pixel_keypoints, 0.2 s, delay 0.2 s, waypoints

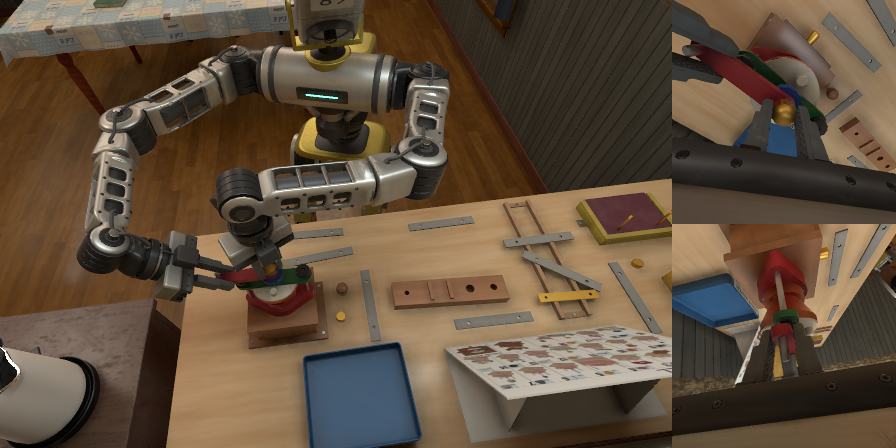R -208 103 687, 73 31 61, -14 -81 57, 22. L -126 80 676, 5 57 82, 82 -49 30, 25. Base. Camera 827, -4 -57 -82

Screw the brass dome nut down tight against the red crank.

R327555501390594501391563500 L418508499438560490427562509 B500500500
